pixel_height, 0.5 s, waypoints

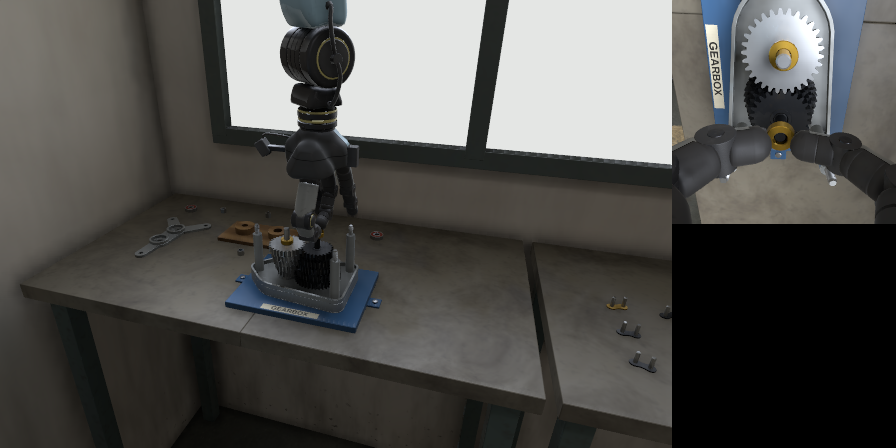R -26 338 682, 0 100 1, 30 -1 95, 13, tips 0 -21 158, 30 96 176, 0 15 160, -30 107 171. Camera 463, 0 43 90, 100 -1 0

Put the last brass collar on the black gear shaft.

R317235115498500499487t500504498i500500500m500494497r500501499
